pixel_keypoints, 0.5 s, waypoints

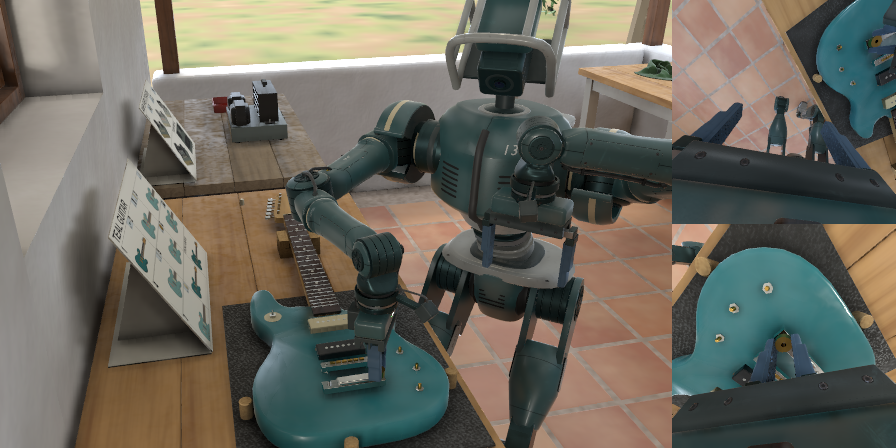R 68 236 1075, 3 91 42, -28 41 -87, 21. L 296 69 1030, 2 91 42, -84 -22 50, 110. Base. Camera 745, -2 -91 -42

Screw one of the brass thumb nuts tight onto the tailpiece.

R540620499544698504537727495 L694459500 B500500500
